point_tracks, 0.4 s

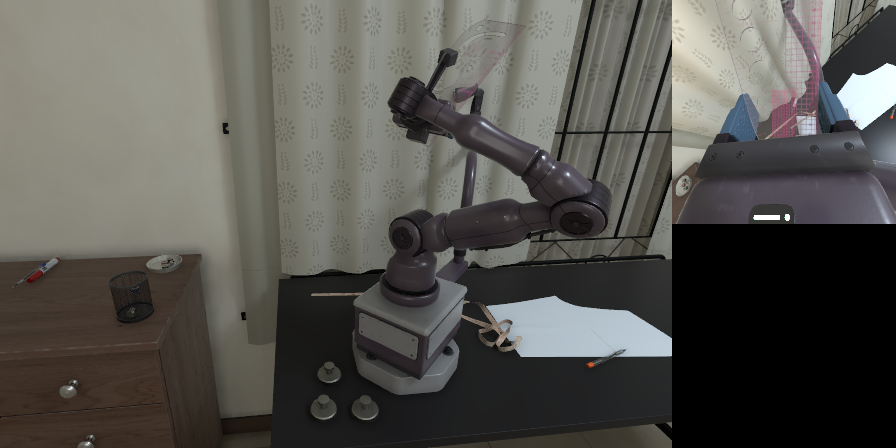R 192 -199 747, 44 -2 90, 86 30 -42, 71. Camera 607, 1 -93 -36
0: (416.4, 107.7, 0.639)
1: (409.6, 118.9, 0.765)
2: (453.9, 127.5, 0.728)

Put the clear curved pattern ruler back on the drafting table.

0: (433.3, 104.0, 0.671)
1: (434.3, 124.2, 0.794)
2: (472.9, 133.1, 0.745)
